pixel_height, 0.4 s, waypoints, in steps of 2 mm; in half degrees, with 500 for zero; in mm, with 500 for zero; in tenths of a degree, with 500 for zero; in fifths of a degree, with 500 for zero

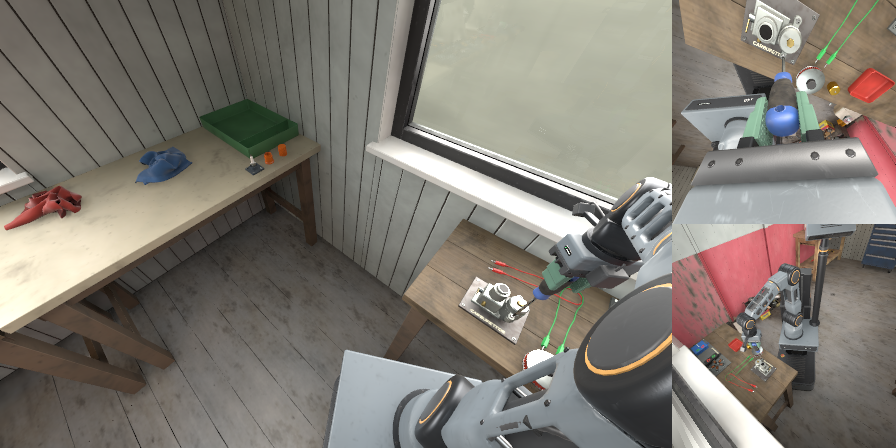R 435 432 234, 0 100 -1, 99 0 -13, 31. Base. Head 12 49. Camera 1476, 0 75 66, 100 0 0

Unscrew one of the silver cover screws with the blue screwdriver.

R560281518500502500491 B500500500
